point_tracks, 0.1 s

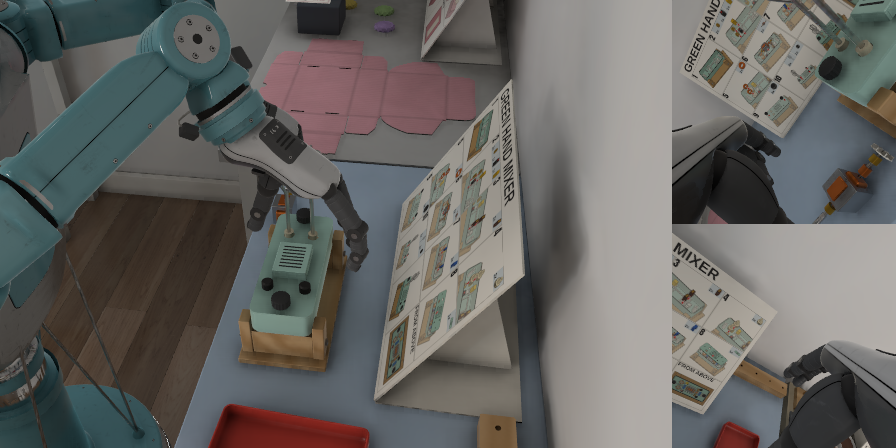R -32 13 700, 1 76 65, 91 27 -32, 96, tips 15 -12 123, 21 106 124, 4 106 125. L -92 -101 1123, 5 55 83, -99 -9 11, 71, tips 15 12 123, 15 -106 124, 6 -43 77. Base. Camera 768, -1 -76 -65
0: (299.1, 137.7, 0.622)
1: (255.4, 220.6, 0.719)
2: (355.8, 251.1, 0.681)
3: (0.015, -0.012, 0.123)
4: (0.021, 0.106, 0.124)
5: (0.004, 0.106, 0.125)
10: (270.2, 112.0, 1.023)
11: (252.6, 159.8, 1.128)
12: (306.5, 163.9, 1.117)
13: (0.015, 0.012, 0.123)
14: (0.015, -0.106, 0.124)
15: (0.006, -0.043, 0.077)
base: (0.000, 0.000, 0.000)

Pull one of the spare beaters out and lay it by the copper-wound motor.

10: (270.2, 111.8, 1.023)
11: (253.5, 159.9, 1.128)
12: (305.8, 163.9, 1.118)
13: (0.015, 0.008, 0.124)
14: (0.015, -0.102, 0.125)
15: (0.006, -0.043, 0.074)
